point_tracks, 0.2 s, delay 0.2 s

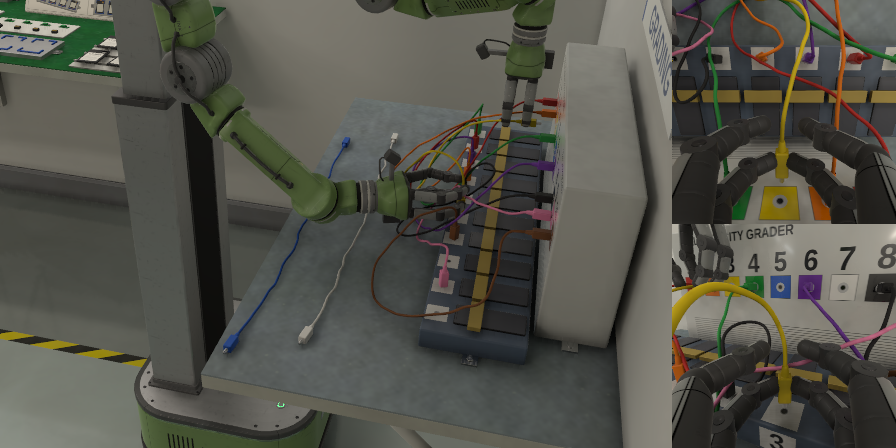R 218 -55 1415, 100 -4 8, 9 52 -85, 23, tips 19 -19 147, 18 20 147, -18 11 146, -18 -10 145. L 343 -203 1496, -1 84 55, 27 -52 81, 23, tips 18 20 147, 18 -19 147, -18 -12 145, -18 9 145. Base. Camera 816, 2 -83 -55
0: (390.6, 194.9, 1.405)
1: (454.3, 186.5, 1.433)
2: (459.6, 198.1, 1.396)
3: (0.019, -0.019, 0.147)
4: (0.018, 0.020, 0.147)
5: (-0.018, 0.011, 0.146)
6: (-0.018, -0.010, 0.145)
10: (525.1, 55.3, 1.431)
11: (517.0, 111.1, 1.514)
12: (515.1, 120.5, 1.479)
13: (0.018, 0.020, 0.147)
14: (0.018, -0.019, 0.147)
15: (-0.018, -0.012, 0.145)
16: (-0.018, 0.009, 0.145)
base: (0.000, 0.000, 0.000)

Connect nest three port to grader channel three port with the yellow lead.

0: (388.8, 200.4, 1.412)
1: (452.1, 192.8, 1.441)
2: (457.4, 204.5, 1.404)
5: (-0.018, -0.039, 0.100)
6: (-0.018, 0.039, 0.101)
10: (524.9, 55.0, 1.431)
11: (516.8, 110.8, 1.514)
12: (514.9, 120.3, 1.479)
15: (-0.018, 0.038, 0.102)
16: (-0.018, -0.040, 0.100)
